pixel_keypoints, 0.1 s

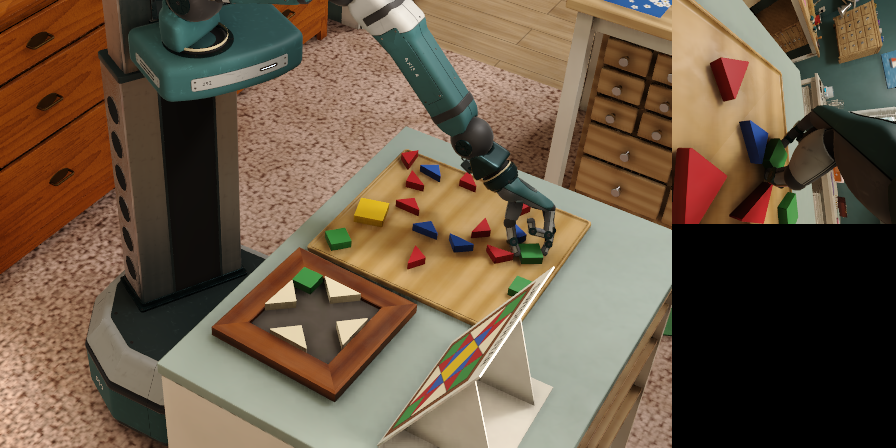R 356 45 2014, 1 98 19, 100 -2 5, 22, tips 15 21 124, 16 71 125, 7 44 67. Base. Camera 1352, 4 -76 -65

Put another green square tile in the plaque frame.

R694438500685536500700535500t501505499i501494499m500500500 B500500500
